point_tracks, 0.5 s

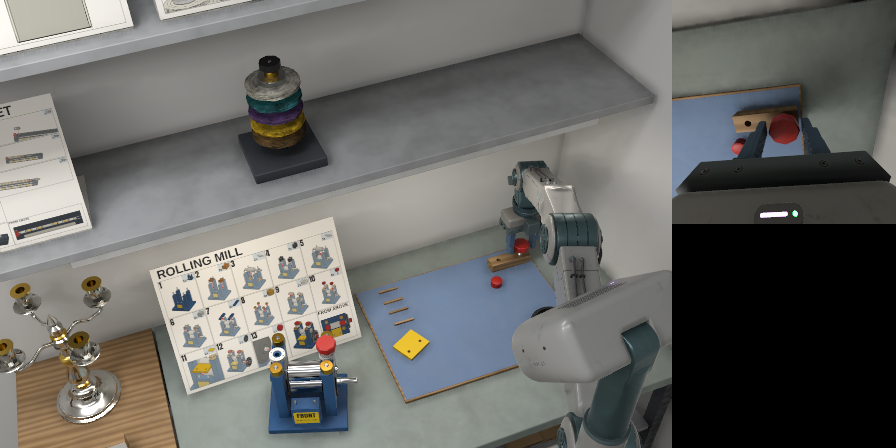R 462 54 1889, 6 73 68, 96 -24 17, 49. Base. Camera 1417, -6 -73 -68
0: (525.2, 208.7, 1.807)
1: (507.3, 247.9, 1.883)
2: (532.6, 241.1, 1.895)
base: (0.000, 0.000, 0.000)

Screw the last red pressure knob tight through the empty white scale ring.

0: (526.1, 202.5, 1.794)
1: (517.1, 239.7, 1.874)
2: (524.5, 237.7, 1.877)
